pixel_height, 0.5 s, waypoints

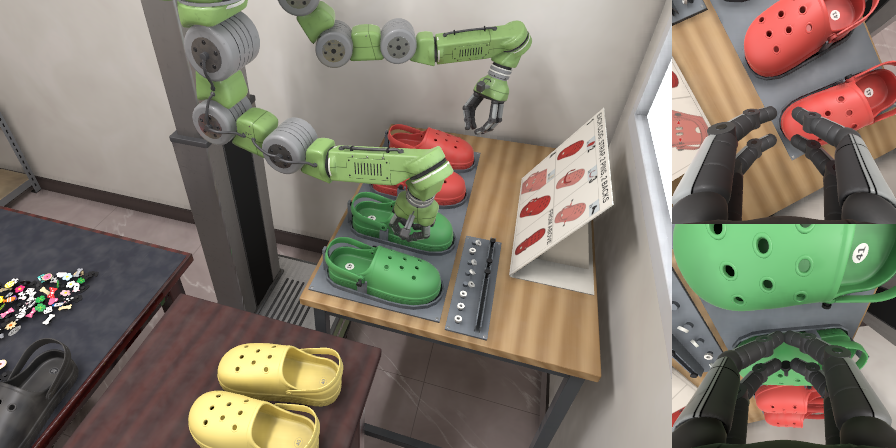R 151 788 871, -4 94 34, -92 -17 35, 0, tips 18 -6 146, 18 7 146, -18 15 147, -18 -11 147. L 387 745 1265, -29 94 -19, -68 -6 74, 16, tips 18 16 147, 18 -16 146, -18 -16 147, -18 16 147. Base. Camera 898, -2 66 75, 100 3 0

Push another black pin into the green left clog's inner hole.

R409230109500500500500t500501499i500497498m500494498r500506497 L476127152500500500499i500499500m500500500r500500500 B425511499
